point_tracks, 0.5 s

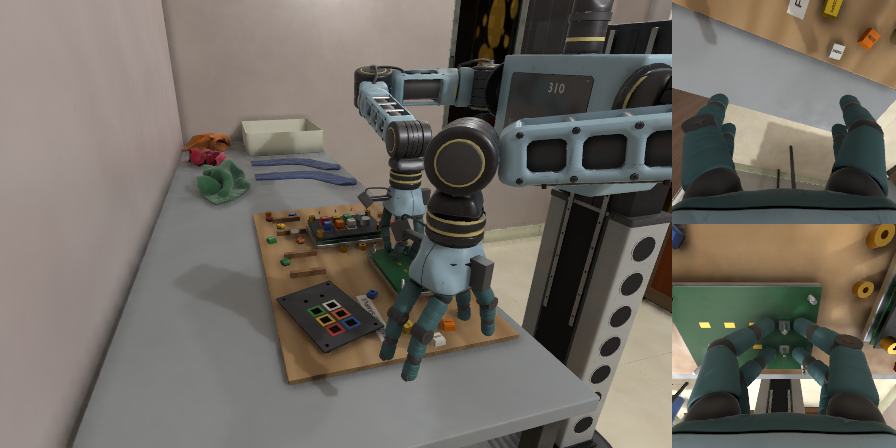R 130 50 794, 0 92 39, -27 -38 88, 19, tips 19 -17 131, 19 18 131, -19 18 131, -19 -17 131. L 125 136 469, 0 92 40, 83 -22 51, 112, tips 19 66 131, 19 -66 131, -19 -66 131, -19 66 131. Base. Camera 403, 0 -92 -39
0: (403.3, 191.2, 0.747)
1: (403.3, 251.8, 0.776)
2: (395.2, 243.5, 0.811)
3: (0.019, -0.017, 0.131)
4: (0.019, 0.018, 0.131)
5: (-0.019, 0.018, 0.131)
6: (-0.019, -0.017, 0.131)
10: (450.6, 246.7, 0.422)
11: (475.0, 317.5, 0.503)
12: (397.6, 357.9, 0.436)
13: (0.019, 0.066, 0.131)
14: (0.019, -0.066, 0.131)
15: (-0.019, -0.066, 0.131)
16: (-0.019, 0.066, 0.131)
base: (0.000, 0.000, 0.000)

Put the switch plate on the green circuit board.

0: (403.5, 180.4, 0.740)
1: (403.7, 242.3, 0.769)
2: (395.0, 233.7, 0.806)
3: (0.019, -0.019, 0.131)
4: (0.019, 0.019, 0.131)
5: (-0.019, 0.019, 0.131)
6: (-0.019, -0.019, 0.131)
10: (392.1, 224.1, 0.478)
11: (422.5, 291.1, 0.559)
12: (346.9, 323.3, 0.492)
